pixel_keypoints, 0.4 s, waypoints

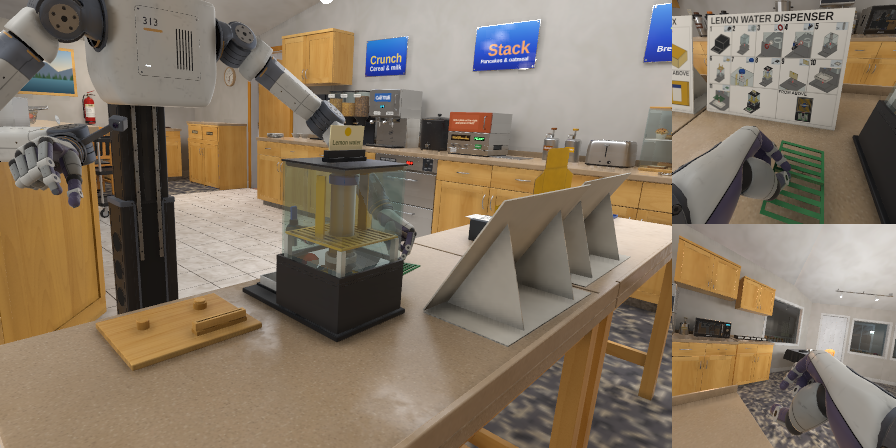R -402 -46 665, 48 77 -42, -14 -40 -91, 11, tips 15 28 124, 15 66 125, 6 43 74, -10 40 66, -21 39 60. L 151 89 1123, -19 92 -34, -96 -10 27, 0, tips 11 -44 122, 16 -55 124, 6 -45 63, -10 -42 56, -22 -42 51. Camera 1174, 4 -97 -23

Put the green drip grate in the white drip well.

R213369500238461503221444497t500500500i500500500m500500500r500500500l500500500 L529474513523537507531538511t510474487i505523488m500500500r500499499l500500500
